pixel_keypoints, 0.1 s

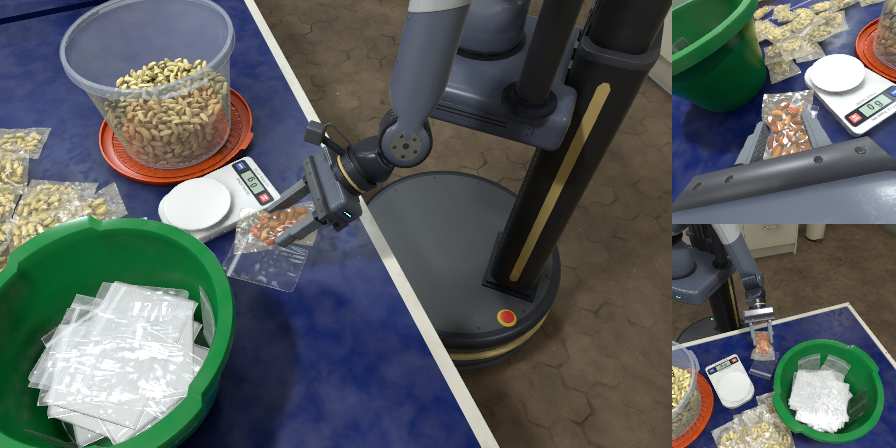R -81 -1 822, -78 52 35, -25 -77 59, 50. Camera 1510, 0 -61 -80

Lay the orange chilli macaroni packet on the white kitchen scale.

R481411521422497527418448523
